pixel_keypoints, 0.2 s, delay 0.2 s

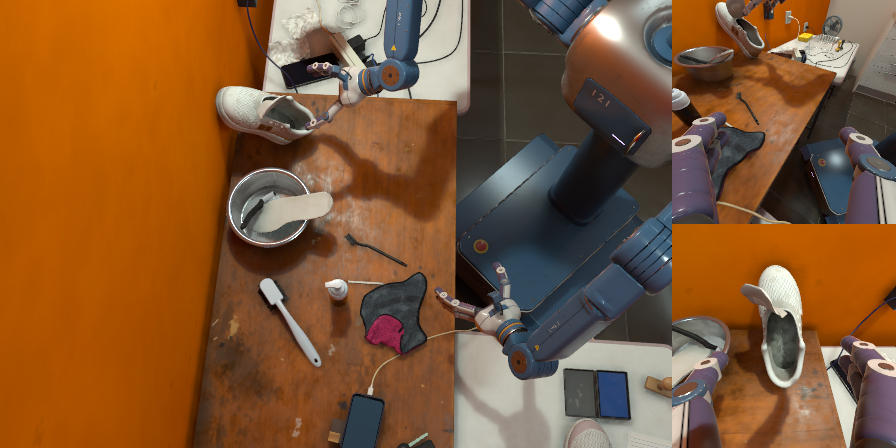R -53 -296 1568, -80 10 59, 7 -96 26, 124, tips 0 -72 145, 12 70 147, -12 70 147. L 289 126 1453, -37 -57 73, 90 -42 13, 125, tips 0 71 146, 12 -71 147, -12 -70 147. Camera 1576, -3 -36 -93

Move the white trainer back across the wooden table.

done
